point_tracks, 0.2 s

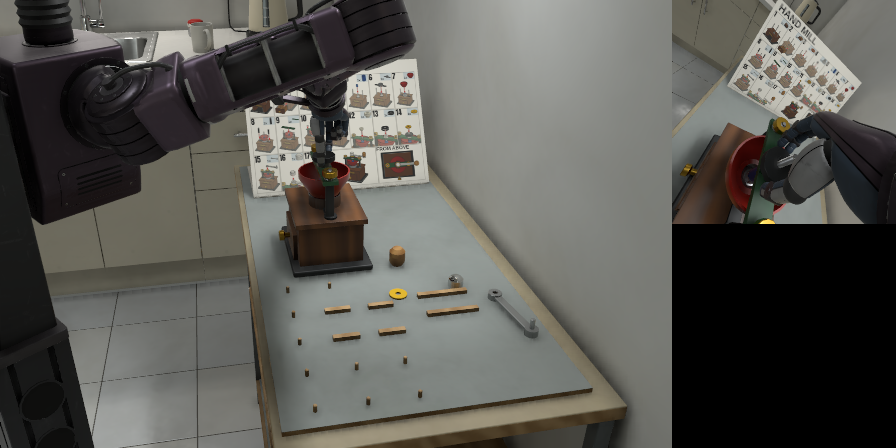R -24 -129 1205, 1 89 45, 10 -45 89, 45, tips 13 10 105, 20 67 105, 5 68 106, -8 34 52, -18 34 46. Base. Camera 656, 0 -89 -46
0: (321.2, 88.2, 1.151)
1: (320.1, 159.1, 1.176)
2: (324.1, 146.7, 1.234)
3: (0.013, 0.010, 0.105)
4: (0.020, 0.067, 0.105)
5: (0.005, 0.068, 0.106)
6: (-0.008, 0.034, 0.052)
7: (-0.018, 0.034, 0.046)
base: (0.000, 0.000, 0.000)

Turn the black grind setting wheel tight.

0: (321.6, 87.9, 1.151)
1: (326.4, 158.7, 1.177)
2: (318.7, 146.3, 1.234)
3: (0.013, 0.009, 0.105)
4: (0.020, 0.068, 0.105)
5: (0.005, 0.067, 0.106)
6: (-0.008, 0.034, 0.053)
7: (-0.018, 0.033, 0.049)
